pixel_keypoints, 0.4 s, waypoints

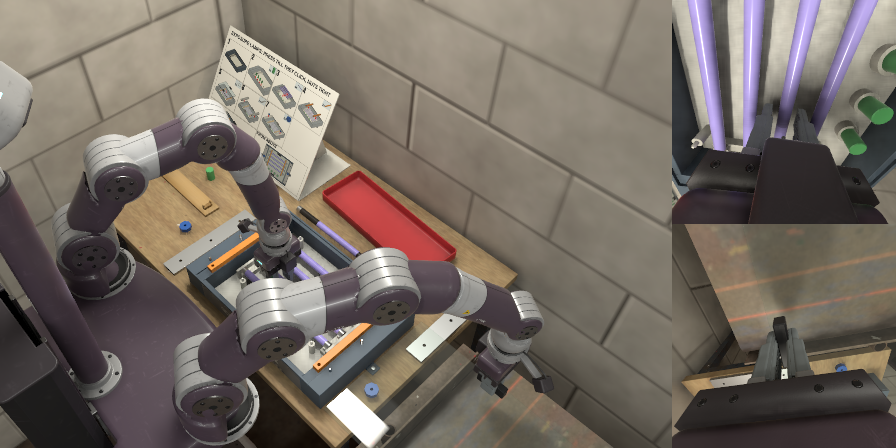R 291 295 1227, -1 66 75, -72 51 -47, 14. L -126 127 1509, 1 66 75, -72 53 -45, 31. Base. Camera 1241, -1 -66 -75

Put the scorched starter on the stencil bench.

R667683500659727498650741500 L439517466436578467451558469 B500500500
